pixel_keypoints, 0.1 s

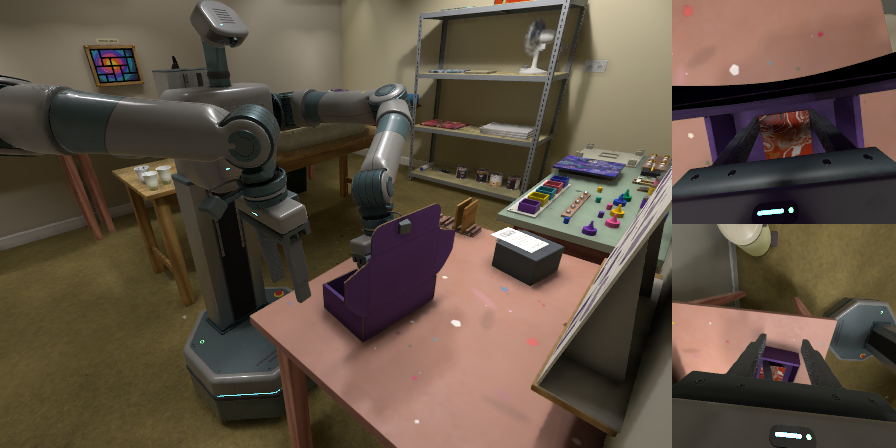R -80 102 586, 13 84 53, -67 -32 67, 65. L 122 173 750, 19 95 26, -80 30 -52, 89. Base. Camera 524, -3 -89 -45

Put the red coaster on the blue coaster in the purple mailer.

R437499500 L546542504531637491575599511 B500500500
